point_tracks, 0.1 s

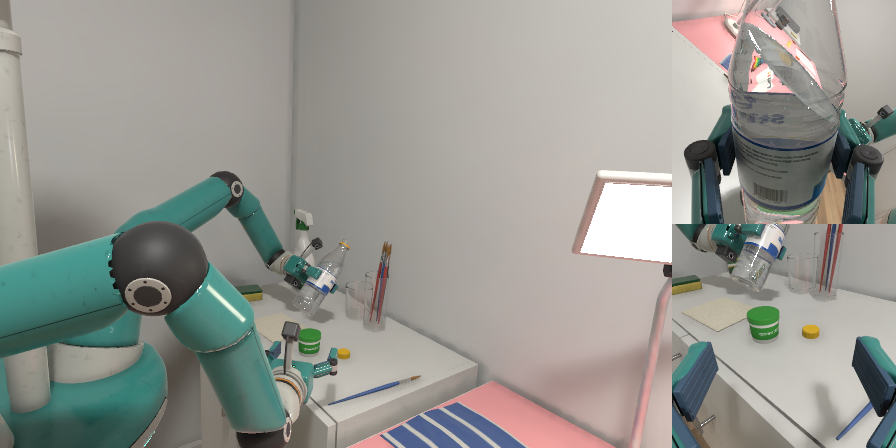R -57 237 798, 18 -17 97, 98 7 -17, 96. L -30 145 1077, 63 17 -76, -55 -59 -59, 60. Camera 488, 4 -98 -18
0: (286.7, 383.3, 0.681)
1: (275.4, 345.5, 0.807)
2: (335.3, 352.8, 0.788)
10: (296.8, 268.2, 1.168)
11: (314.3, 271.8, 1.054)
12: (332.1, 287.9, 1.101)

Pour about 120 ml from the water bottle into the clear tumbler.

0: (286.2, 383.6, 0.681)
1: (274.9, 345.7, 0.807)
2: (334.8, 353.0, 0.788)
10: (297.9, 271.5, 1.200)
11: (317.0, 273.7, 1.089)
12: (331.0, 292.3, 1.131)
